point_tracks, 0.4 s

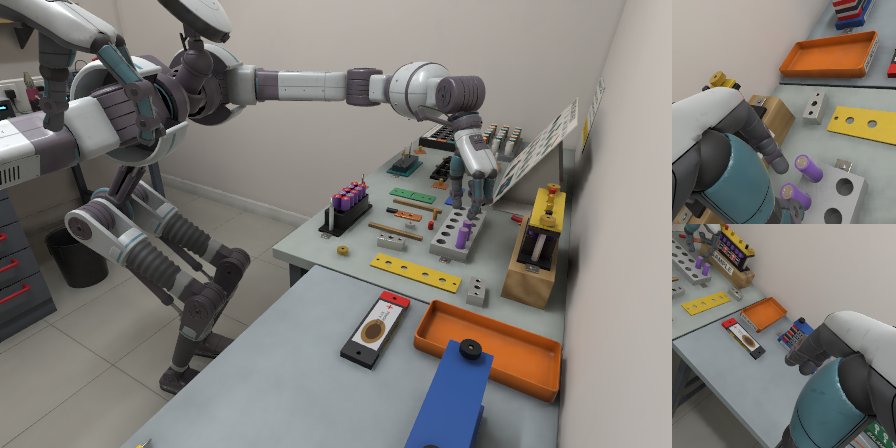R -302 -131 498, -2 87 49, 98 11 -16, 119, tips 21 -14 152, 30 130 154, 6 130 155. L 292 -39 874, -3 87 49, -35 -47 81, 17, tips 22 -32 153, 23 -84 155, 9 -54 93. Base. Camera 1296, 2 -87 -49
0: (70.7, 15.8, 0.439)
1: (53.4, 118.1, 0.508)
2: (149.1, 125.2, 0.487)
3: (0.021, -0.014, 0.152)
4: (0.030, 0.130, 0.154)
5: (0.006, 0.130, 0.155)
10: (475.0, 155.1, 0.815)
11: (459.1, 202.4, 0.889)
12: (469.2, 209.4, 0.859)
13: (0.022, -0.032, 0.153)
14: (0.023, -0.084, 0.155)
15: (0.009, -0.054, 0.093)
base: (0.000, 0.000, 0.000)

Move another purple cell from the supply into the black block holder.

0: (70.6, 15.6, 0.439)
1: (53.4, 117.9, 0.509)
2: (149.0, 124.9, 0.487)
10: (480.8, 156.4, 0.812)
11: (465.0, 203.8, 0.886)
12: (475.5, 210.9, 0.856)
13: (0.022, -0.033, 0.153)
